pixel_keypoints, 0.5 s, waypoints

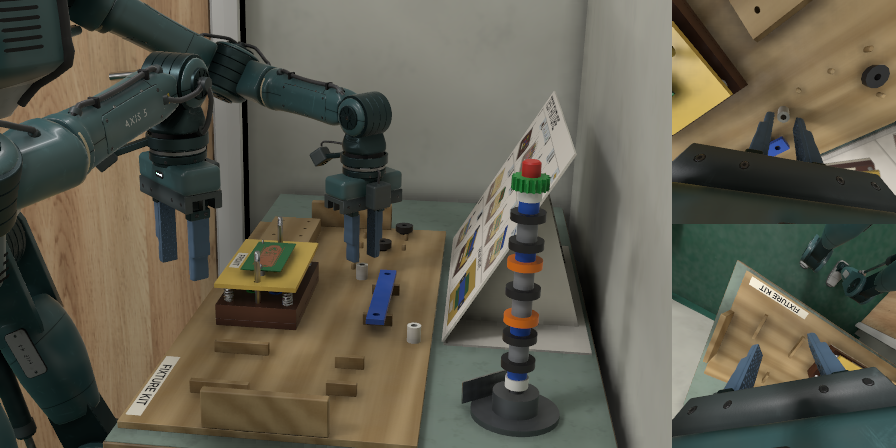R -177 41 1153, 0 95 32, -60 -26 76, 64. L 41 40 1495, 0 95 31, 80 -18 57, 28. Base. Camera 557, 1 -95 -31

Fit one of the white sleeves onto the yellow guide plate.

R343402500 L527442505538551504513560504 B500500500
